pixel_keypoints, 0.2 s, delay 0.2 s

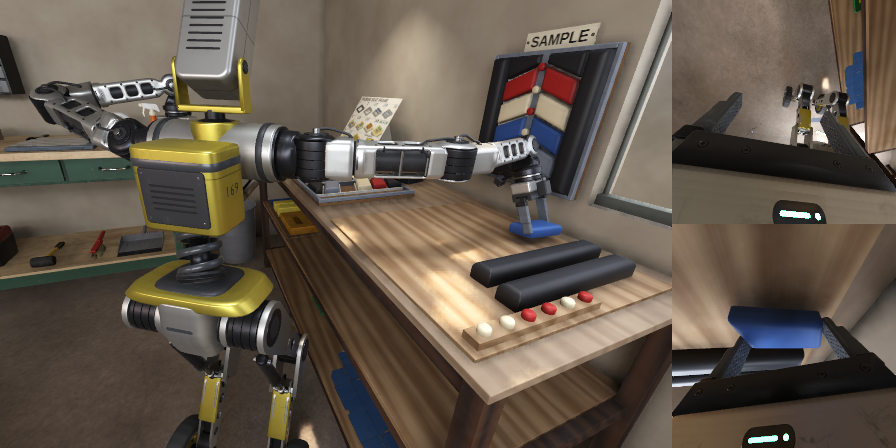R 540 1 845, 22 97 7, 78 -22 58, 99. L -499 -224 1020, -3 92 39, 98 11 -18, 110. Base. Camera 364, 3 -92 -39

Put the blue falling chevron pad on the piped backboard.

R666411509658481515684473490 L341338500 B500500500
